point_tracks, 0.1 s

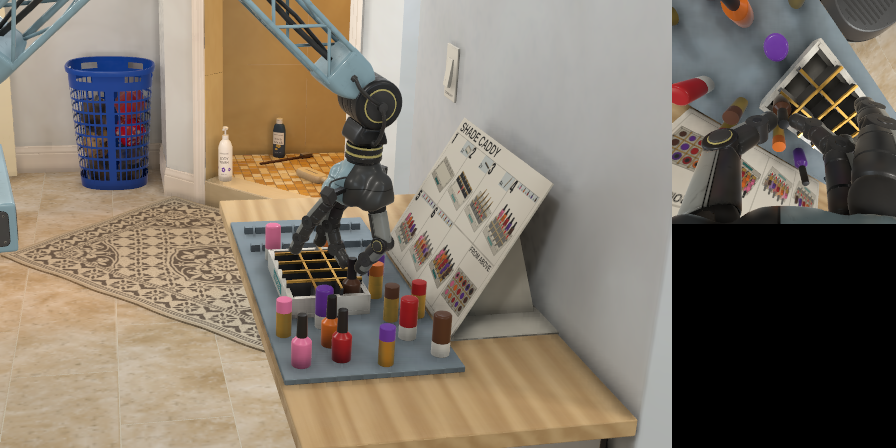R 28 58 1699, -9 92 38, -78 -30 55, 13, tips 0 -20 175, 30 100 175, 0 16 178, -30 94 177. Camera 738, 4 -94 -34
0: (358.8, 190.7, 1.653)
1: (359.6, 260.5, 1.689)
2: (343.9, 254.1, 1.708)
3: (0.000, -0.020, 0.175)
4: (0.030, 0.100, 0.175)
5: (0.000, 0.016, 0.178)
6: (-0.030, 0.094, 0.177)

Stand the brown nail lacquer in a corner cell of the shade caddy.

0: (358.6, 189.6, 1.652)
1: (360.6, 260.0, 1.687)
2: (342.6, 252.7, 1.708)
3: (0.000, -0.024, 0.175)
4: (0.030, 0.099, 0.175)
5: (0.000, 0.019, 0.178)
